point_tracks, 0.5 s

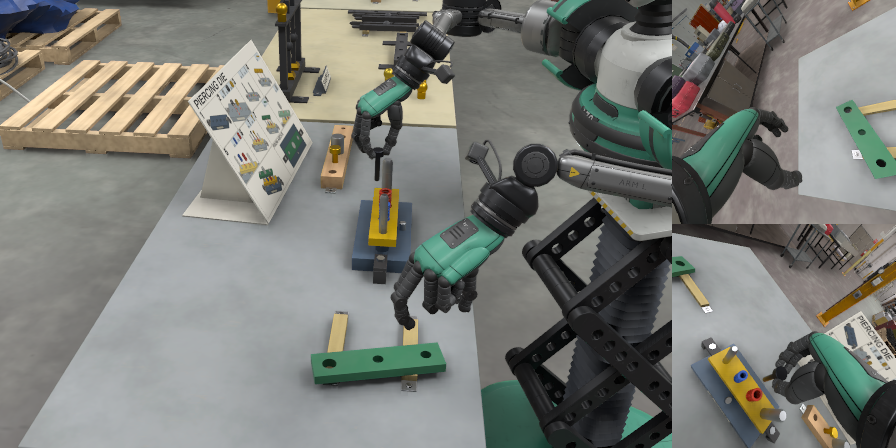R 80 -142 1388, 0 86 51, -95 15 -26, 15, tips 16 31 124, 24 62 125, 6 60 126, -10 42 56, -22 41 51. L 128 109 929, 0 86 50, 94 -16 29, 66, tips 15 -6 125, 24 -87 125, 6 -87 126, -10 -40 66, -22 -39 59. Base. Camera 782, 0 -86 -51
0: (379.2, 88.5, 1.327)
1: (385.6, 147.4, 1.393)
2: (368.5, 149.6, 1.384)
3: (0.016, 0.031, 0.124)
4: (0.024, 0.062, 0.125)
5: (0.006, 0.060, 0.126)
6: (-0.010, 0.042, 0.056)
7: (-0.022, 0.041, 0.051)
10: (442.6, 227.4, 0.868)
11: (465.1, 301.7, 0.941)
12: (404.3, 314.9, 0.916)
13: (0.015, -0.006, 0.125)
14: (0.024, -0.087, 0.125)
15: (0.006, -0.087, 0.126)
16: (-0.010, -0.040, 0.066)
17: (-0.022, -0.039, 0.059)
base: (0.000, 0.000, 0.000)

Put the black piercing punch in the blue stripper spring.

0: (387.3, 105.7, 1.308)
1: (390.1, 165.1, 1.371)
2: (380.1, 166.7, 1.365)
3: (0.017, 0.048, 0.118)
4: (0.022, 0.054, 0.122)
5: (0.006, 0.050, 0.122)
6: (-0.011, 0.042, 0.056)
7: (-0.021, 0.041, 0.051)
10: (442.6, 227.7, 0.868)
11: (465.1, 301.9, 0.941)
12: (404.4, 315.1, 0.916)
15: (0.006, -0.088, 0.126)
17: (-0.021, -0.040, 0.059)
